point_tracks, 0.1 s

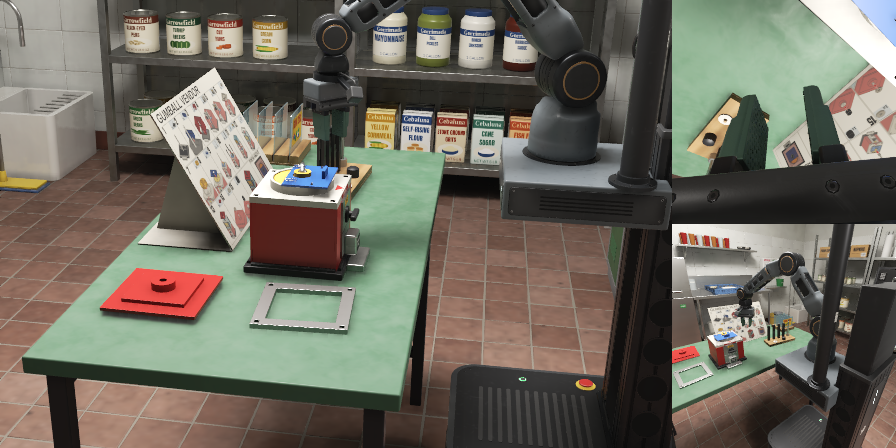R -11 -182 1828, -1 93 36, -80 21 -57, 32. Base. Camera 718, 2 -93 -37
0: (330.3, 69.1, 1.785)
1: (340.1, 128.1, 1.842)
2: (318.9, 132.0, 1.813)
base: (0.000, 0.000, 0.000)

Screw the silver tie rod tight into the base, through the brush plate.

0: (331.6, 63.5, 1.835)
1: (338.5, 120.2, 1.898)
2: (323.7, 125.6, 1.859)
